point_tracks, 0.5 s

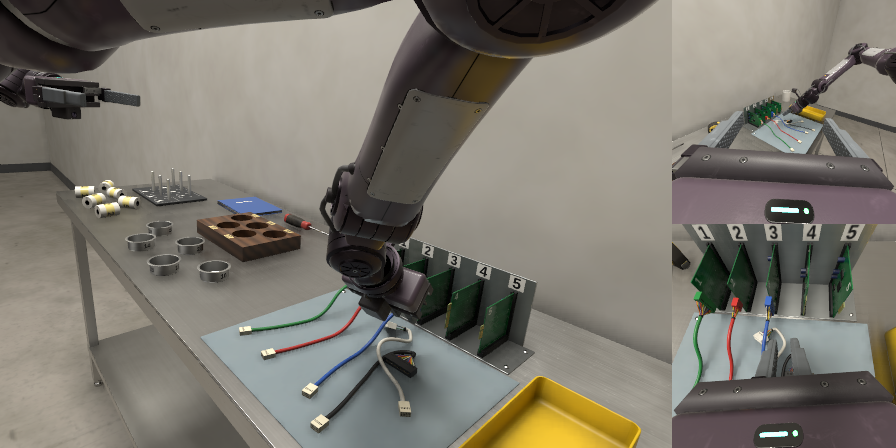R 106 135 623, 39 55 74, 78 23 -59, 17. L -400 -218 709, 95 21 -23, -29 27 -92, 110. Camera 378, 6 -95 -29
0: (379.7, 275.2, 0.535)
1: (393.5, 306.3, 0.634)
2: (414.8, 314.9, 0.612)
10: (53.1, 90.0, 0.737)
11: (74.3, 98.2, 0.650)
12: (134.4, 99.3, 0.769)

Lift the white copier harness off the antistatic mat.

0: (383.4, 292.6, 0.554)
1: (396.3, 320.1, 0.653)
2: (417.1, 328.9, 0.631)
10: (53.0, 90.0, 0.737)
11: (74.2, 98.2, 0.649)
12: (134.3, 99.2, 0.769)
